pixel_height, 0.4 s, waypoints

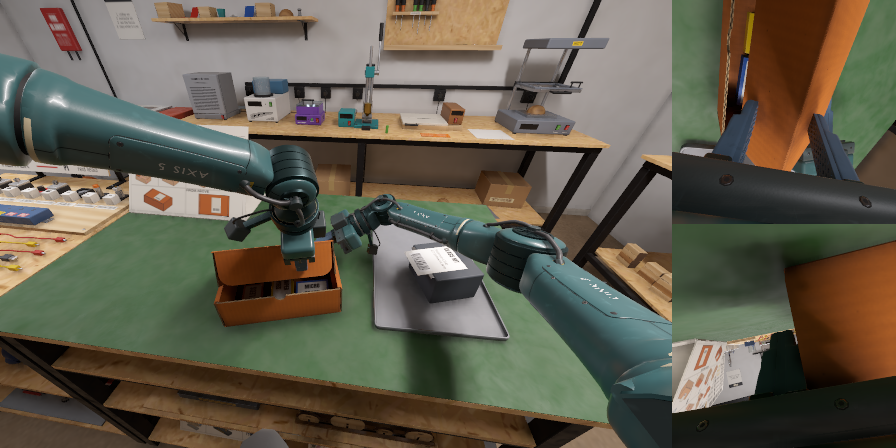R -60 424 496, -87 47 -13, 15 0 -99, 0. L -68 320 362, -6 92 40, -14 -40 90, 49. Base. Camera 471, 0 58 82, 100 0 0

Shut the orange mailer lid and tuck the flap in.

R312246047500500500501 L300256138515500503498 B500500500
